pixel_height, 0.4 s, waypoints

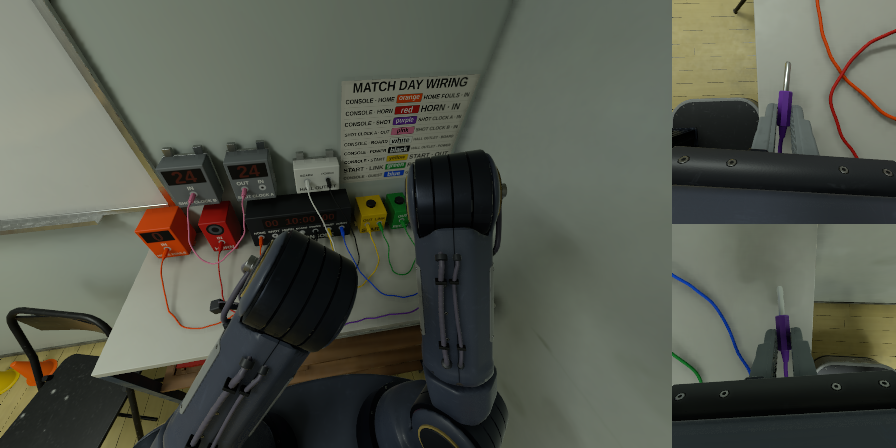R 331 665 340, 39 91 16, 28 4 -96, 13. L -244 676 243, -42 91 -2, -5 0 100, 13. Base. Camera 725, 0 72 69, 100 0 0

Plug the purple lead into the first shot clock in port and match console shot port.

R425284091510470504487 L242310101501527500487 B500500500
